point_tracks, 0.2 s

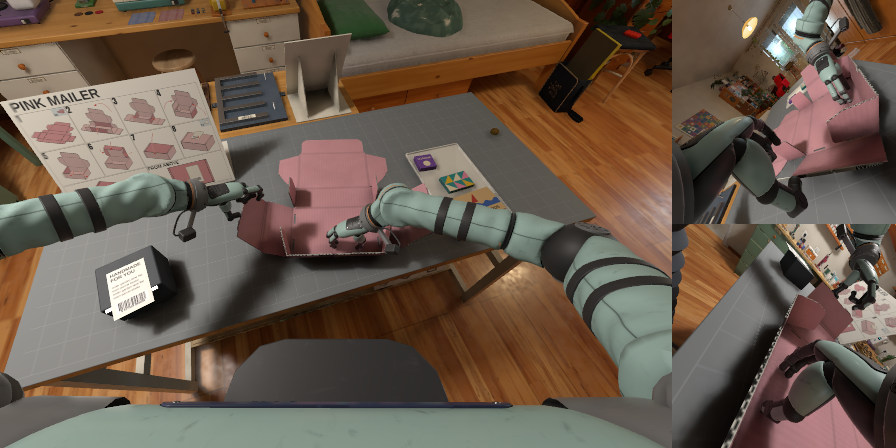R 27 55 695, -1 54 84, -99 -12 7, 44, tips 13 11 104, 17 70 105, 4 67 105. L -203 -37 645, 26 37 89, -78 62 -3, 31, tips 12 -9 91, 13 -70 91, 5 -37 62. Base. Head 0 55. Camera 626, 0 -55 -84
0: (347.6, 218.6, 0.594)
1: (358.1, 246.2, 0.692)
2: (333.0, 243.1, 0.697)
3: (0.013, 0.011, 0.104)
4: (0.017, 0.070, 0.105)
5: (0.004, 0.067, 0.105)
10: (216.5, 181.8, 0.539)
11: (240.9, 214.0, 0.645)
12: (258.0, 200.6, 0.646)
13: (0.012, -0.009, 0.091)
14: (0.013, -0.070, 0.091)
15: (0.005, -0.037, 0.062)
base: (0.000, 0.000, 0.000)
head: (0.002, 0.959)

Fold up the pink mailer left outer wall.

0: (348.0, 221.3, 0.602)
1: (359.2, 248.4, 0.700)
2: (333.7, 245.3, 0.705)
3: (0.012, 0.010, 0.104)
4: (0.018, 0.069, 0.105)
5: (0.003, 0.069, 0.105)
10: (233.9, 170.9, 0.522)
11: (250.8, 207.5, 0.626)
12: (269.3, 195.2, 0.632)
13: (0.013, -0.010, 0.090)
14: (0.013, -0.070, 0.092)
15: (0.006, -0.037, 0.063)
